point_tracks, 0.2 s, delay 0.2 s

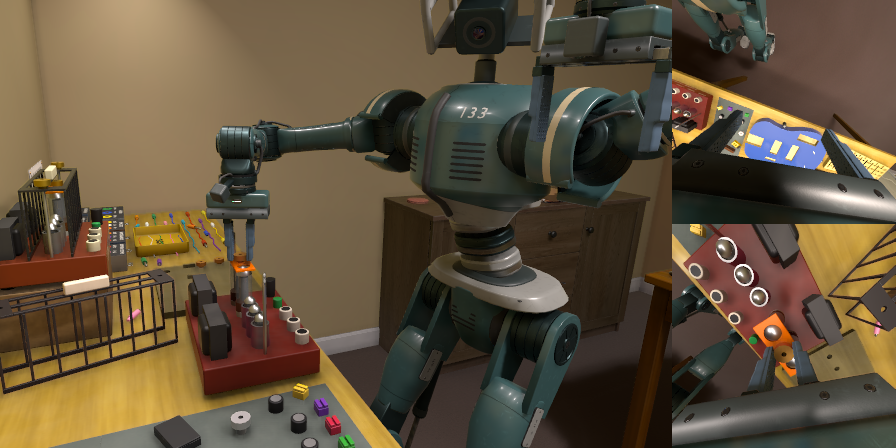R -183 57 907, -2 97 25, -100 -1 -6, 25. L 272 -96 511, -3 97 25, 56 22 -80, 110. Base. Camera 437, 2 -97 -25
0: (237.5, 190.7, 0.877)
1: (251.1, 252.7, 0.908)
2: (227.4, 252.5, 0.906)
10: (606.7, 14.0, 0.481)
11: (654.0, 138.9, 0.459)
12: (534.0, 130.2, 0.563)
base: (0.000, 0.000, 0.000)

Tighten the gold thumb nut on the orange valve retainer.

0: (237.1, 190.6, 0.877)
1: (241.7, 253.8, 0.900)
2: (235.9, 251.3, 0.914)
10: (606.4, 14.0, 0.481)
11: (653.7, 138.8, 0.459)
12: (533.7, 130.2, 0.563)
